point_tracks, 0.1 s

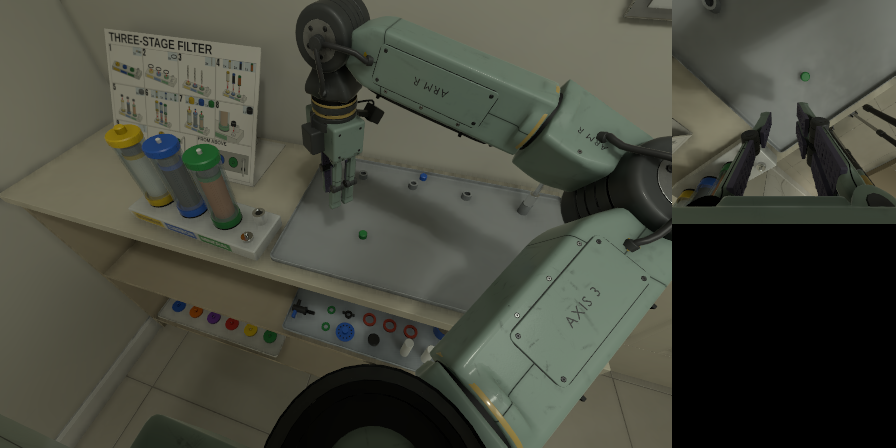R -3 -63 521, 0 65 76, 52 65 -55, 32. Base. Head 18 49. Camera 1328, 0 -66 -75
0: (333.3, 128.7, 0.430)
1: (326.2, 180.3, 0.536)
2: (341.1, 196.9, 0.507)
base: (0.000, 0.000, 0.000)
head: (0.313, 0.855)

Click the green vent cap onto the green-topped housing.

0: (362.2, 149.5, 0.449)
1: (350.0, 195.7, 0.554)
2: (365.5, 212.6, 0.525)
head: (0.312, 0.854)
